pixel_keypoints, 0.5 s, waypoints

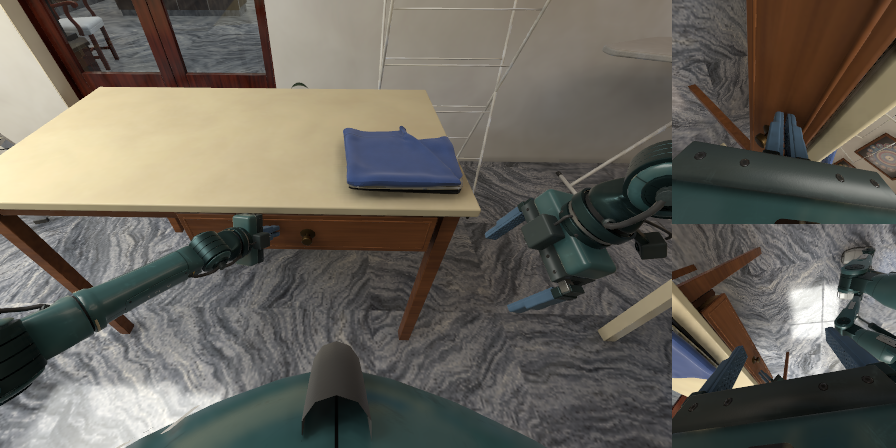R 259 66 451, -29 52 80, -1 84 -55, 110. L -158 19 756, 40 -16 90, 2 -98 -18, 4. Base. Head 0 46. Camera 638, 0 -70 -72

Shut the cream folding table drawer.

R743502500 L406520511437496508437514510 B500500500 E501500
